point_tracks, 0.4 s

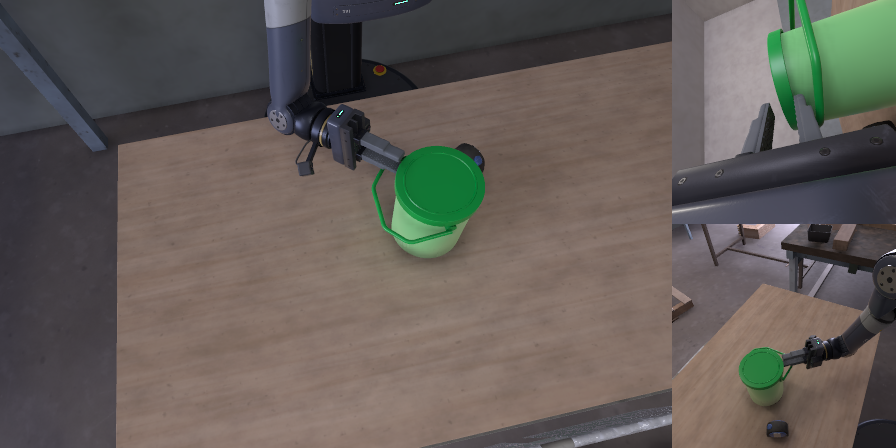R 100 -107 762, 82 45 -34, 10 47 88, 26. Camera 807, -3 -44 -90
0: (335.8, 131.9, 0.803)
1: (394.8, 151.2, 0.742)
2: (394.4, 167.3, 0.782)

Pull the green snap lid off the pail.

0: (336.4, 127.4, 0.790)
1: (397.3, 152.0, 0.740)
2: (394.3, 167.0, 0.781)
